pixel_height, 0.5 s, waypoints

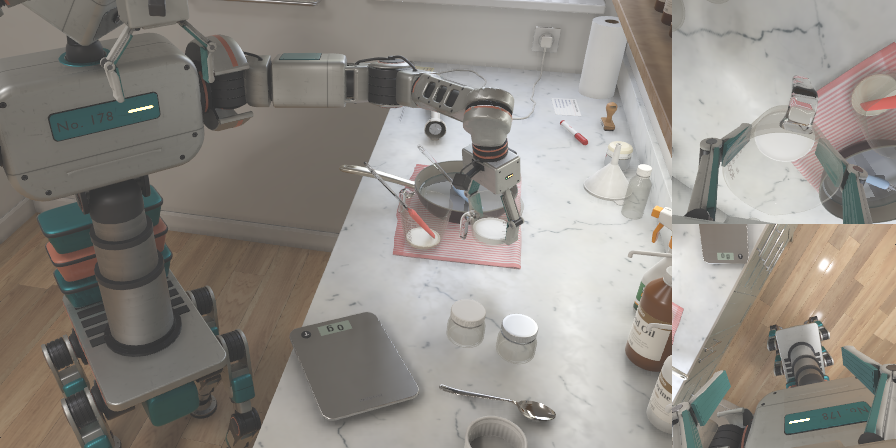R -290 443 1068, 0 100 0, -85 0 -53, 144. L 314 753 1114, 18 98 10, -51 0 86, 98. Camera 859, 0 56 83, 100 0 0

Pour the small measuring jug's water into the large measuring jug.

R164089415 L468221134491455509490
